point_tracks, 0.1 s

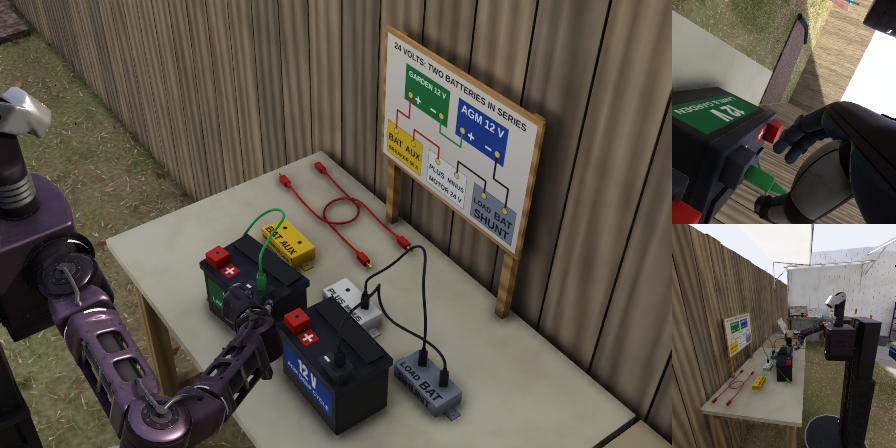R -148 142 1543, 36 -23 90, -93 -19 32, 38, tips 12 14 104, 20 65 106, 5 64 105, -9 34 54, -19 34 48. Base. Camera 2115, 0 -76 -65
0: (223.2, 321.9, 1.434)
1: (268.9, 303.7, 1.533)
2: (240.6, 296.8, 1.552)
3: (0.012, 0.014, 0.104)
4: (0.020, 0.065, 0.106)
5: (0.005, 0.064, 0.105)
6: (-0.009, 0.034, 0.054)
7: (-0.019, 0.034, 0.048)
base: (0.000, 0.000, 0.000)

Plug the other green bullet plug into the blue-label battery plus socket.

0: (222.6, 312.2, 1.431)
1: (275.4, 302.1, 1.522)
2: (249.0, 294.5, 1.549)
4: (0.021, 0.065, 0.105)
6: (-0.009, 0.034, 0.055)
7: (-0.018, 0.034, 0.049)
